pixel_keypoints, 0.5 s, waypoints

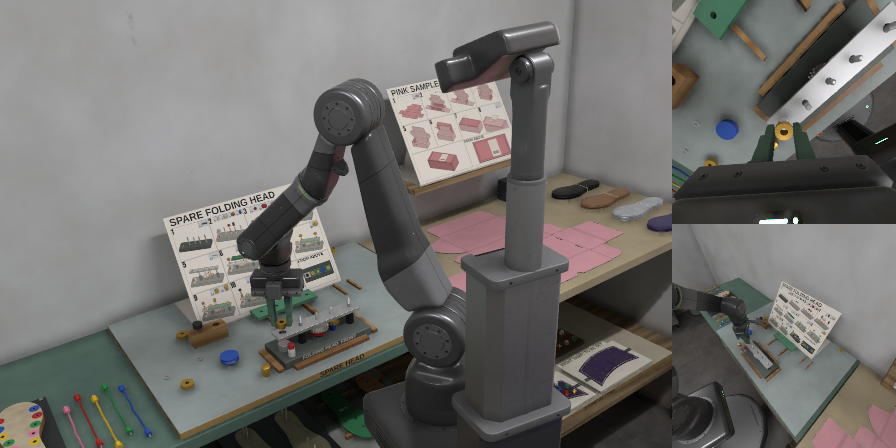R -123 217 1507, 7 92 39, 99 -1 -14, 25. Base. Camera 1699, -7 -92 -39

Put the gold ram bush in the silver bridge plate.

R441581505441651503450651506 B500500500
